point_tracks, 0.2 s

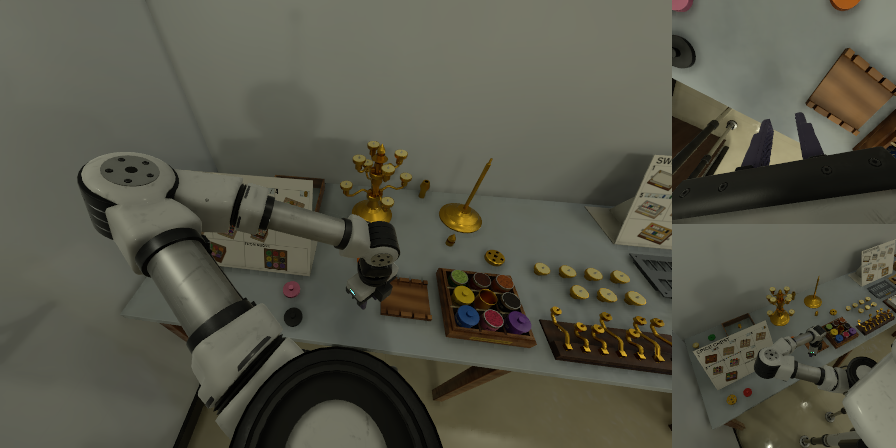R 80 185 613, 1 67 74, 79 -46 40, 30. Base. Head 0 48. Camera 697, 0 -67 -74
0: (372.3, 272.7, 0.524)
1: (359.7, 304.1, 0.603)
2: (374.7, 292.4, 0.623)
base: (0.000, 0.000, 0.000)
head: (-0.001, 0.839)

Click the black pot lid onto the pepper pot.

0: (344.9, 270.2, 0.528)
1: (335.8, 301.7, 0.607)
2: (351.4, 290.2, 0.627)
head: (0.002, 0.841)
